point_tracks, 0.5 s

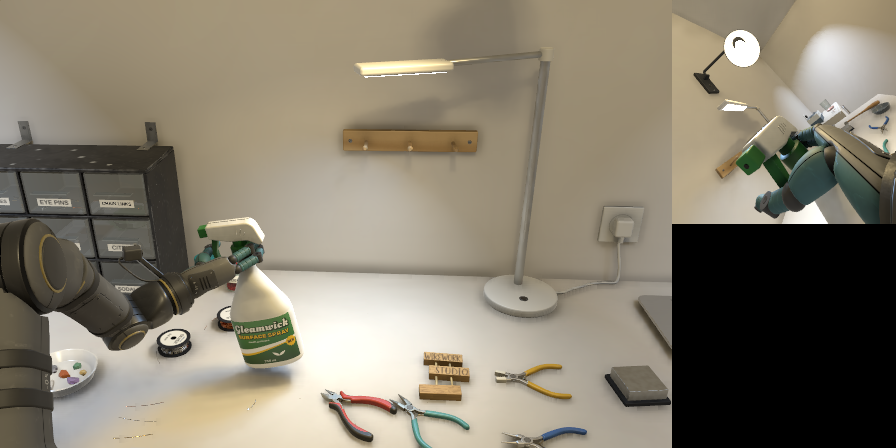R -164 33 985, 22 -47 85, 96 -6 -28, 61, tips 12 5 105, 18 82 105, 4 74 105. Camera 679, -1 -91 -41
0: (203.6, 284.9, 0.883)
1: (211.5, 244.6, 0.997)
2: (256.8, 242.2, 0.974)
3: (0.012, 0.005, 0.105)
4: (0.018, 0.082, 0.105)
5: (0.004, 0.074, 0.105)

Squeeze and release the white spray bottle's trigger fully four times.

0: (203.4, 284.0, 0.882)
1: (211.6, 244.2, 0.996)
2: (256.3, 241.3, 0.973)
3: (0.012, 0.005, 0.104)
4: (0.022, 0.081, 0.105)
